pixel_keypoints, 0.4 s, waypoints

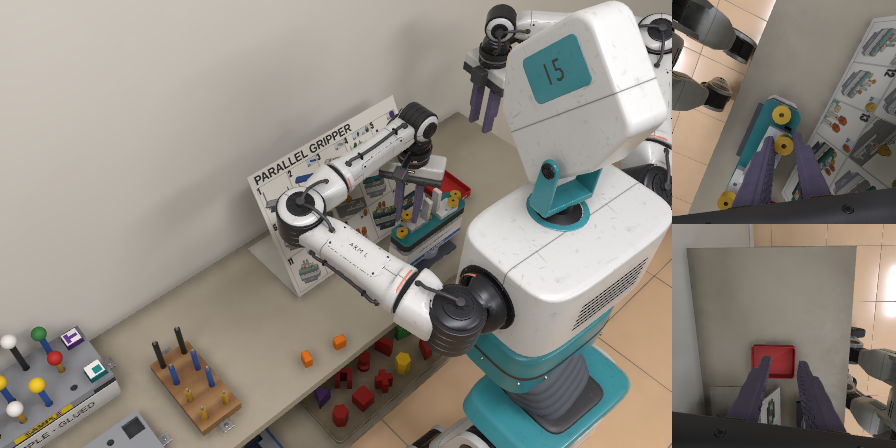R 341 -241 1582, 0 68 73, 54 62 -57, 35. L 155 -21 1461, 0 67 74, -97 -19 17, 24. Base. Camera 2070, 0 -67 -74

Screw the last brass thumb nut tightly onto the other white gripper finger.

R651283500 L574425500566482500573487500 B500500500
